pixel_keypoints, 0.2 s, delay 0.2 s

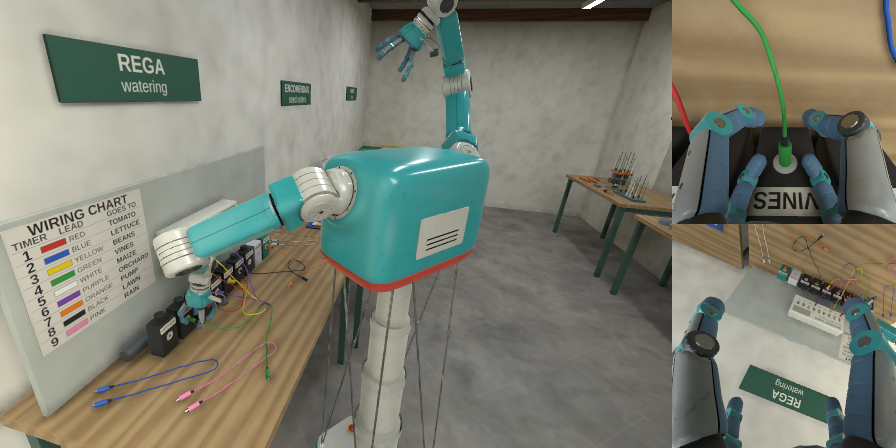R 178 -520 1079, -60 59 54, -60 12 -79, 126, tips 0 -73 123, 72 0 123, 0 72 123, -72 0 123. L -453 312 1093, -22 89 40, 49 46 -74, 52, tips 0 31 123, 32 0 123, 0 -34 122, -35 0 123. Base. Camera 777, 5 -93 -36

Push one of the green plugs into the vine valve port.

R581210500 L362571470363629467358605475t500500500i500500500m500496502r498500501 B500500500
